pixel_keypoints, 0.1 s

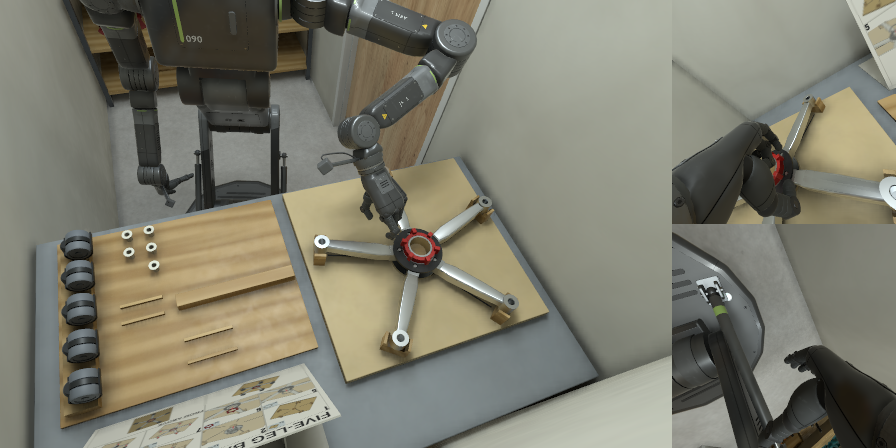R -569 -150 1562, 43 -25 86, -76 41 50, 96, tips 15 -12 123, 21 106 124, 4 106 125, -12 107 122, -28 104 102. L 97 7 968, -1 65 76, -61 -61 51, 30, tips 16 -17 107, 15 -81 115, 6 -43 74, -10 -40 66, -21 -39 59. Base. Camera 1776, 11 -54 -84

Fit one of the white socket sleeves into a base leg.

R319447500t500500500i500500500m500500500r500500500l500500500 L519446492510492492519511494t500498499i500503497m501499500r500500500l500500500 B500500500
